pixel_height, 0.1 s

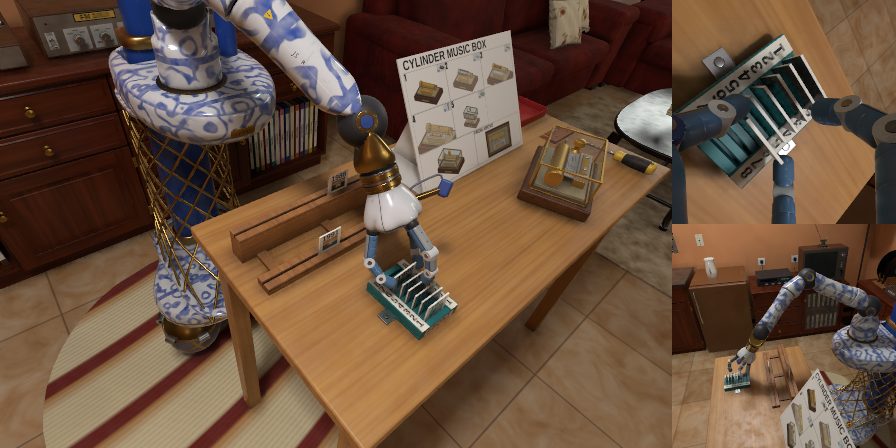R 156 481 420, 40 82 -41, -43 -22 -87, 53, tips 0 -37 147, 26 15 146, -31 18 146. Base. Camera 555, 5 67 74, 100 -7 0

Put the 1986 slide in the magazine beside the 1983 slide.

R411272069499498504485t500503499i500500500m503498499
